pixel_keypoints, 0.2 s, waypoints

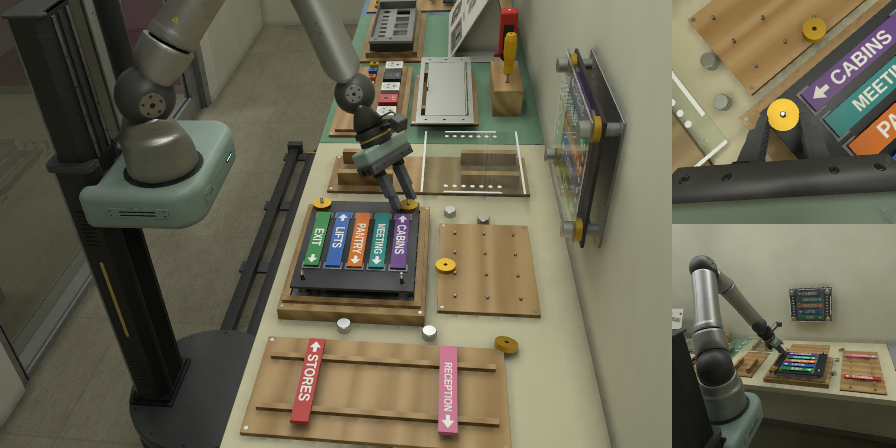R 130 -49 1284, 43 89 19, -70 45 -55, 32. Base. Camera 786, -7 -81 -59

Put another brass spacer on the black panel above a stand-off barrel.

R540379501573456499559469504 B500500500
